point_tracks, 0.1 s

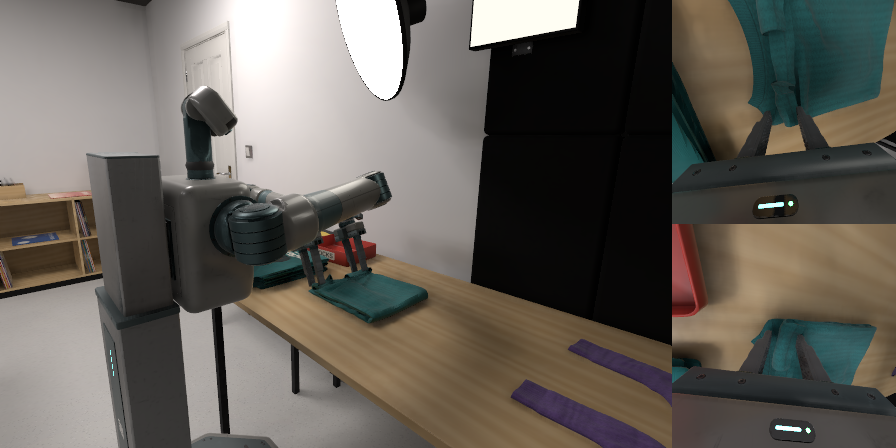R 86 166 1406, 26 96 -9, 60 -23 -76, 46. L -66 194 1279, 26 96 -9, 60 -23 -76, 46. Base. Camera 512, 0 -97 -22
0: (349.7, 236.5, 1.416)
1: (352.6, 268.9, 1.431)
2: (364.2, 266.4, 1.381)
10: (306.6, 246.2, 1.290)
11: (321.1, 279.4, 1.254)
12: (310.1, 281.7, 1.304)
base: (0.000, 0.000, 0.000)

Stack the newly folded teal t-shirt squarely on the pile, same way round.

0: (351.5, 233.7, 1.406)
1: (350.2, 265.2, 1.438)
2: (362.3, 265.8, 1.387)
10: (308.3, 243.0, 1.279)
11: (319.5, 278.4, 1.260)
12: (307.9, 277.3, 1.311)
